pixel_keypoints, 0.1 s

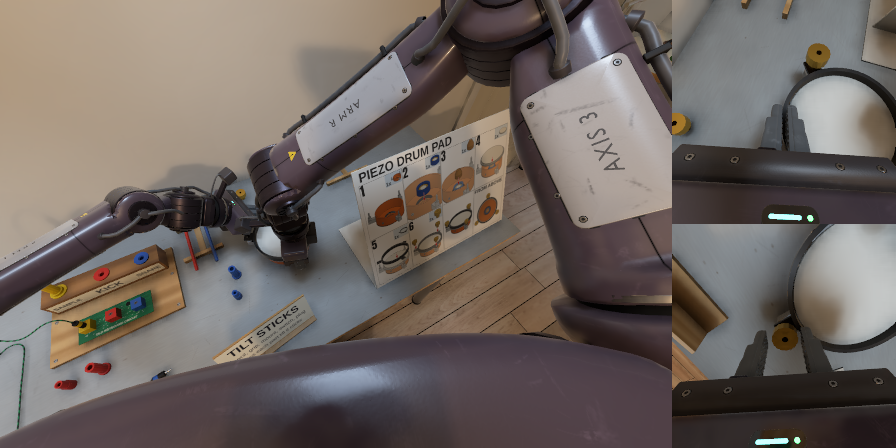R -83 72 605, 1 53 85, -15 -84 52, 36. L -183 -30 678, 53 -2 85, 66 64 -40, 4. Base. Camera 1426, 0 -53 -85

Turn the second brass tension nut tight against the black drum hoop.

R455505500469559503457532496 L387480500430485502427478498 B500500500
